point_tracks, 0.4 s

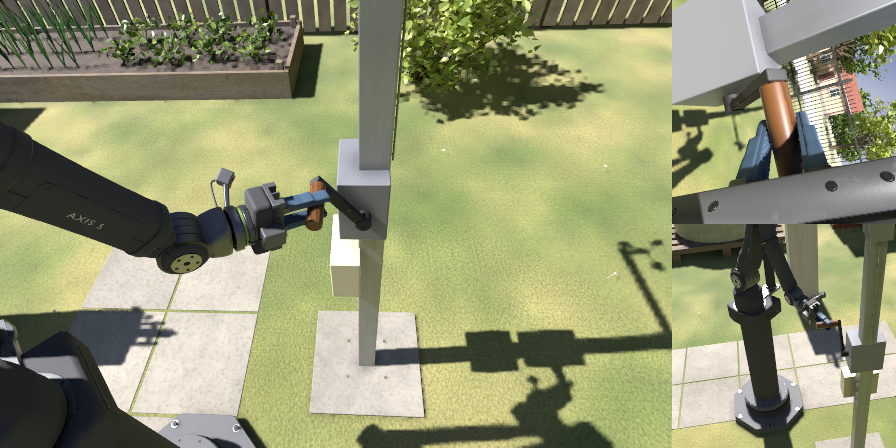R -27 -31 641, 88 -26 40, 14 -65 -75, 27. Camera 1462, -4 -66 -75
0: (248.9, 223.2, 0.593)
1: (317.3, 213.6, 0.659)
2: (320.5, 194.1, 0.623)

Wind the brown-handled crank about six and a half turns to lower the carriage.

0: (316.6, 215.6, 0.572)
1: (382.5, 200.4, 0.627)
2: (385.4, 191.7, 0.612)
